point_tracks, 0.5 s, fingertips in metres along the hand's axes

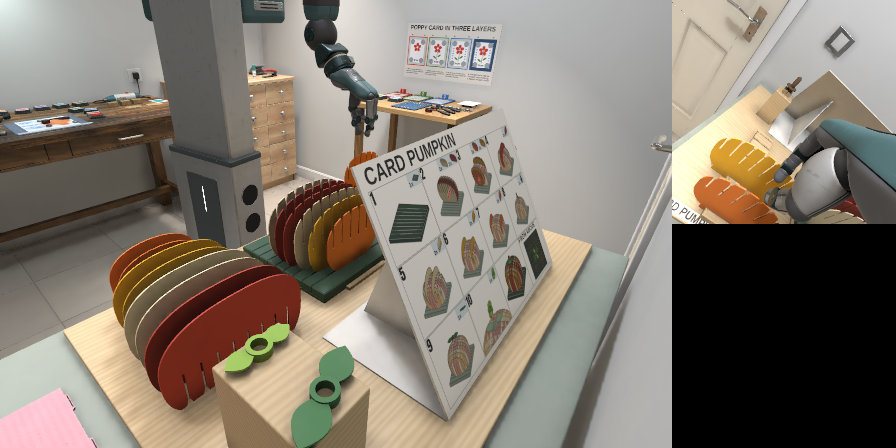R 64 -221 888, 5 90 43, 69 28 -67, 3, tips 15 34 124, 16 59 125, 6 44 74. Base. Camera 1246, 1 -88 -47
0: (361.2, 74.5, 0.837)
1: (358.5, 128.6, 0.895)
2: (365.6, 129.7, 0.880)
3 thumb: (0.015, 0.034, 0.124)
4 index: (0.016, 0.059, 0.125)
5 middle: (0.006, 0.044, 0.074)
base: (0.000, 0.000, 0.000)

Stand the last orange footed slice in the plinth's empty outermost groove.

0: (361.8, 96.0, 0.854)
1: (358.6, 147.6, 0.913)
2: (365.6, 149.1, 0.898)
4 index: (0.015, 0.059, 0.125)
